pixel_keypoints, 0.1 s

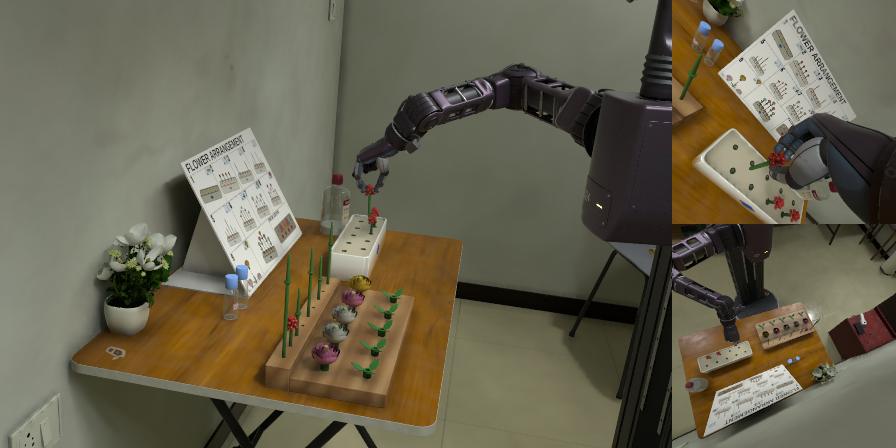R 74 -80 1567, -3 88 48, -98 -12 16, 13, tips 12 26 104, 20 53 105, 5 51 106, -9 36 47, -18 35 43. Base. Camera 616, 7 -95 -31

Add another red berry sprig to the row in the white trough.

R536381536538456535529454534t500510497i499495499m500495498r500500500l500500500 B500500500
